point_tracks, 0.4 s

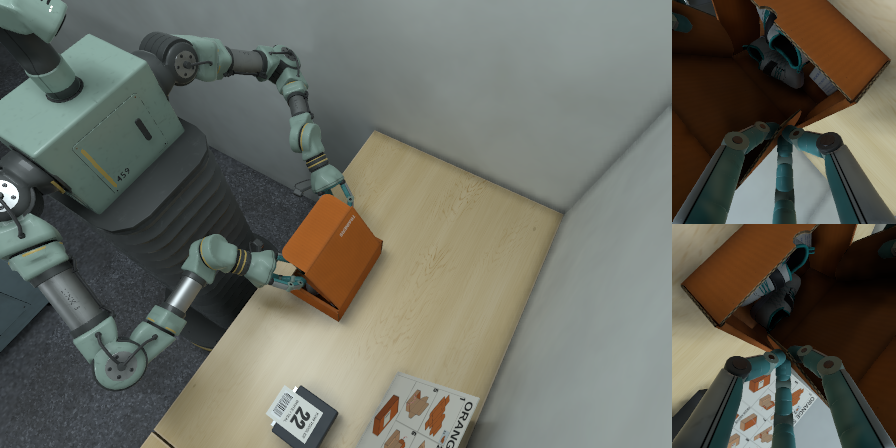R -89 142 1019, 83 31 46, 54 -34 -77, 0, tips 0 -6 146, 10 6 149, -6 2 145. L 23 -19 1097, 44 88 17, -27 -5 96, 1, tips 0 6 146, 10 -7 148, -6 -2 146. Base. Camera 1111, -4 -47 -88
0: (256.9, 266.1, 0.965)
1: (298.3, 279.1, 1.027)
2: (302.0, 277.3, 1.011)
3: (0.000, -0.006, 0.146)
4: (0.010, 0.006, 0.149)
5: (-0.006, 0.002, 0.145)
10: (323.9, 176.8, 1.077)
11: (342.2, 215.9, 1.107)
12: (344.3, 216.2, 1.087)
13: (0.000, 0.006, 0.146)
14: (0.010, -0.007, 0.148)
15: (-0.006, -0.002, 0.146)
base: (0.000, 0.000, 0.000)

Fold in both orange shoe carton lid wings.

0: (253.5, 269.7, 0.980)
1: (295.2, 282.6, 1.040)
2: (300.6, 278.0, 1.016)
3: (0.000, 0.010, 0.137)
4: (-0.015, -0.009, 0.130)
5: (0.014, -0.008, 0.131)
10: (322.7, 176.8, 1.099)
11: (341.2, 215.3, 1.127)
12: (343.0, 215.6, 1.096)
13: (0.000, -0.010, 0.136)
14: (-0.013, 0.008, 0.131)
15: (0.014, 0.008, 0.131)
